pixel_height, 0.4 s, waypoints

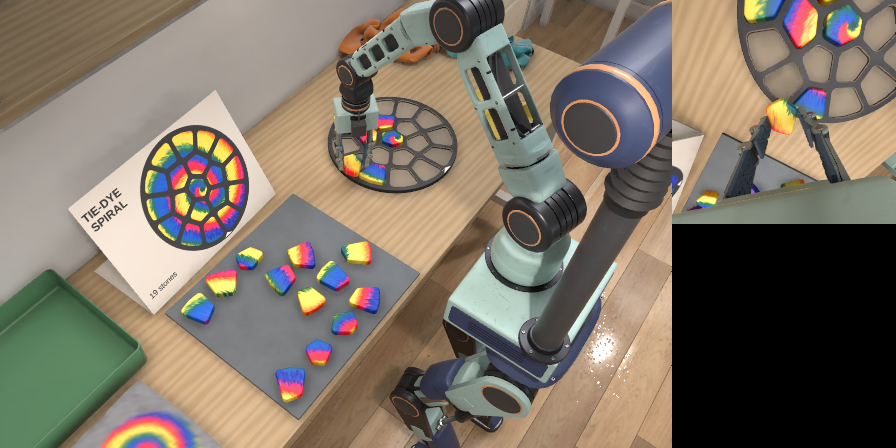R 46 1144 1052, 0 100 0, 99 0 17, 49. Base. Camera 1224, 0 80 60, 100 0 0

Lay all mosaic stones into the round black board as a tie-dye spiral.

R374143076500488500498 B500500500
